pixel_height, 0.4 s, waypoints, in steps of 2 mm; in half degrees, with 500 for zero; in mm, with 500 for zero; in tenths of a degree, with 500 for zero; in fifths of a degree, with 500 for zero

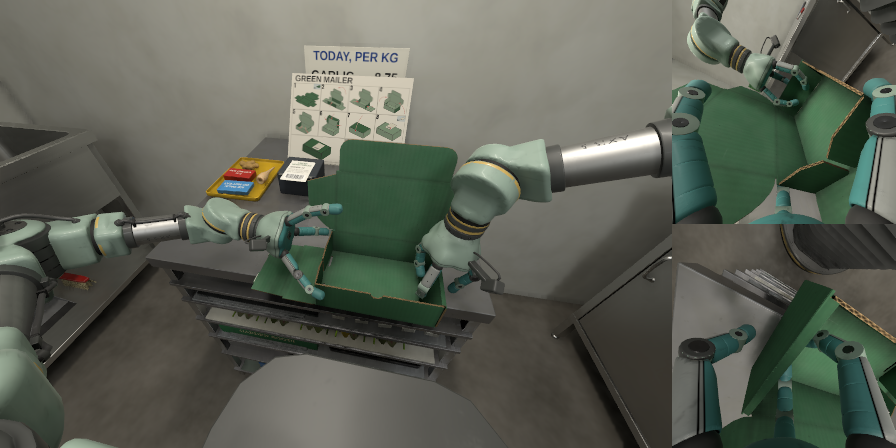R 187 415 294, -9 100 2, -98 -9 20, 51, tips 0 -44 147, 24 15 148, -23 15 148. L -5 353 335, 97 8 -21, -23 50 -84, 142, tips 0 95 139, 78 -45 142, -83 -50 138. Base. Head 11 41. Camera 1303, 0 66 75, 100 0 0

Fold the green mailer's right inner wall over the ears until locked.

R432280445504500518478t500500499i492494499m506495499 L332244475500500500499t500496502i500500500m503504503 B500500500
